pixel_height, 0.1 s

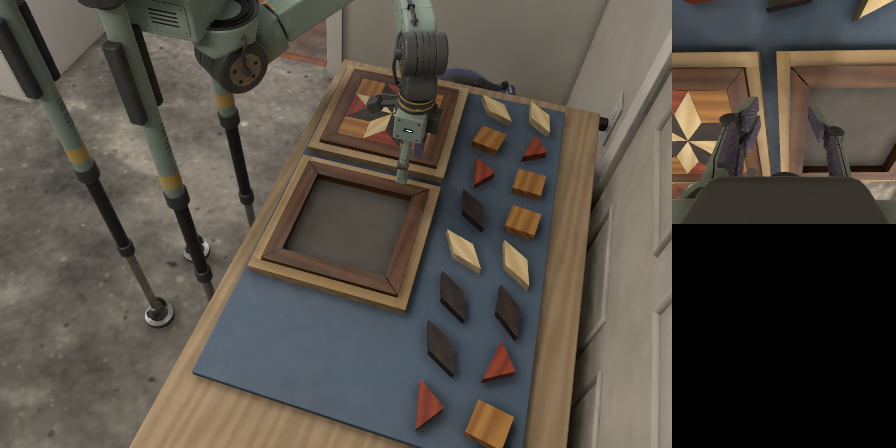R 134 794 758, -1 100 0, -33 0 -94, 63. Base. Camera 878, 0 79 61, 100 0 0

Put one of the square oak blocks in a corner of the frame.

R438162085500502499500 B500500500
